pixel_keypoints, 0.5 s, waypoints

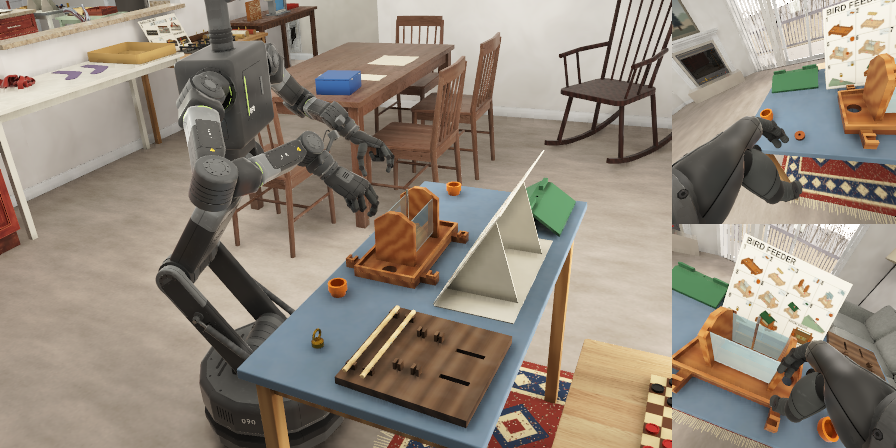R 70 -39 1650, 25 75 62, 85 13 -51, 34, tips 15 23 124, 23 71 125, 6 72 125, -10 40 66, -22 39 59. L 129 -172 2010, 17 98 8, -98 16 7, 60, tips 15 -9 124, 24 -84 125, 7 -84 125, -9 -40 66, -21 -40 59. Base. Camera 860, -8 -89 -44

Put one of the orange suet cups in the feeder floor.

R476532419482564439508575428t500487500i500513500m500513500r500501499l500500500 L533363500525423500552416500t500500500i500500500m500500500r500500500l500500499 B500500500
